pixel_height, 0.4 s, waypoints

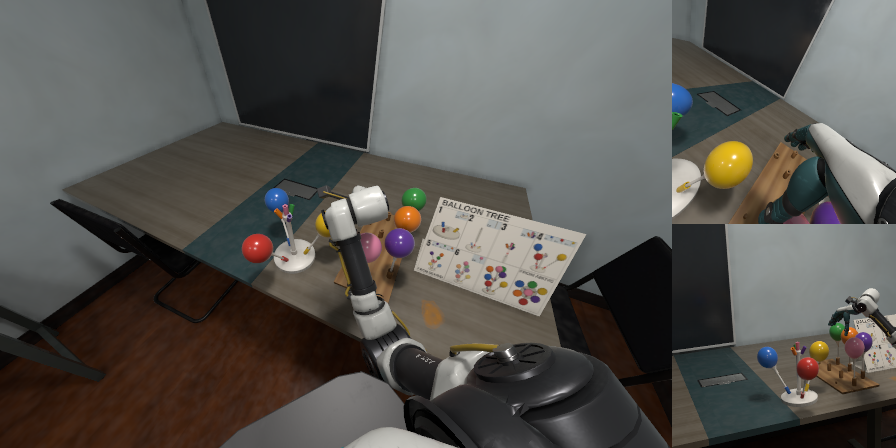R 52 450 522, -16 94 29, 25 -25 93, 96, tips 15 -12 123, 21 106 124, 4 106 125, -13 107 122, -28 104 102. Base. Camera 751, 0 69 72, 100 0 0

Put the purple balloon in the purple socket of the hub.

R379223298512520480500t500500500i500500500m500500500r500500500l500500500 B500500500
